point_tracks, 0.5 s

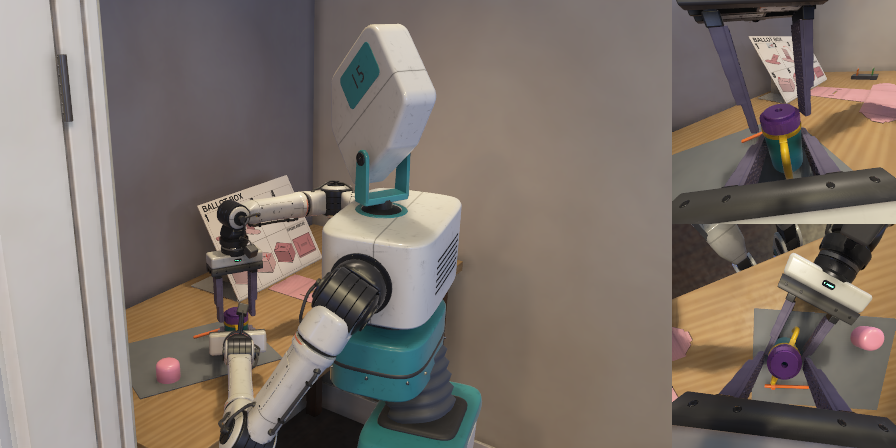R -247 222 1784, -2 94 34, -89 14 -44, 71. L -250 269 1801, -16 -3 99, 99 -4 16, 58. Base. Camera 913, 2 -94 -33
0: (233.9, 267.7, 1.743)
1: (252.5, 308.8, 1.804)
2: (217.7, 315.8, 1.764)
10: (236.6, 339.2, 1.683)
11: (251.0, 329.2, 1.808)
12: (219.8, 331.1, 1.795)
base: (0.000, 0.000, 0.000)

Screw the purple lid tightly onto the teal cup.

0: (233.9, 267.7, 1.743)
1: (242.8, 310.0, 1.796)
2: (227.7, 314.5, 1.771)
10: (236.7, 339.3, 1.683)
11: (249.1, 329.3, 1.807)
12: (221.7, 331.0, 1.796)
